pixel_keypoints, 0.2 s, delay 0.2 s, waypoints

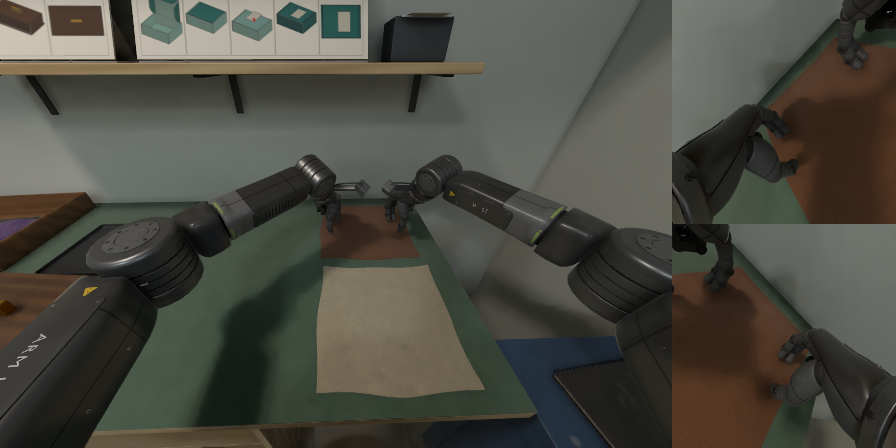R 178 -4 669, 0 81 59, -23 -58 78, 41, tips 15 19 124, 24 75 125, 6 75 125, -10 40 66, -21 39 59. L -11 -3 668, 0 80 60, -18 59 -79, 42, tips 15 -18 124, 23 -76 125, 7 -76 125, -10 -40 66, -21 -39 59. Base. Head 0 26. Camera 411, 0 -81 -59

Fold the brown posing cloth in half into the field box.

R564450511563513506553492515t500500500i500500500m500500500r500500500l501500500 L495450512493512512497494510t500500500i500500500m500500500r500500500l501500499 B500500500 E504499
